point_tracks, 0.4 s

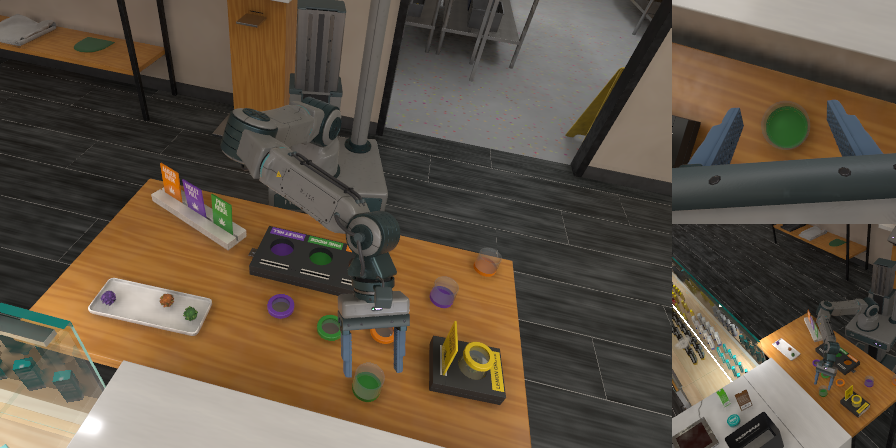R 62 237 734, 1 99 13, -98 3 -17, 76. Camera 748, 10 -73 -68
0: (372.1, 295.2, 0.719)
1: (399.6, 362.4, 0.742)
2: (344.0, 367.4, 0.725)

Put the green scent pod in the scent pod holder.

0: (370.2, 309.1, 0.748)
1: (396.7, 373.3, 0.771)
2: (343.2, 378.4, 0.755)
